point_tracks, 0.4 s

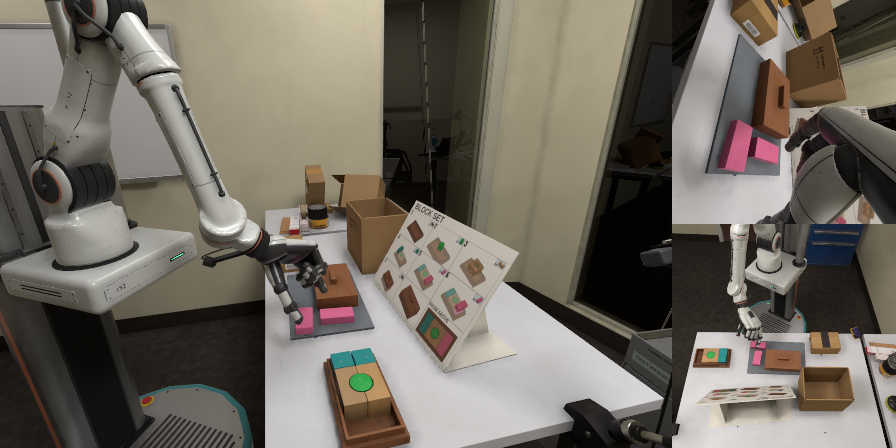R -62 185 803, 49 86 10, 39 -32 86, 77, tips 21 -1 176, 22 133 178, 9 62 105, -14 57 94, -30 55 84. Camera 1295, -4 -94 -34
0: (284.5, 257.0, 0.792)
1: (300.0, 309.9, 0.761)
2: (318.2, 289.3, 0.845)
3: (0.021, -0.001, 0.176)
4: (0.022, 0.133, 0.178)
5: (0.009, 0.062, 0.105)
6: (-0.014, 0.057, 0.094)
7: (-0.030, 0.055, 0.084)

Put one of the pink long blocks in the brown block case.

0: (276.6, 256.6, 0.811)
1: (298.5, 305.3, 0.794)
2: (306.2, 284.8, 0.885)
3: (0.021, 0.000, 0.176)
7: (-0.030, 0.056, 0.084)
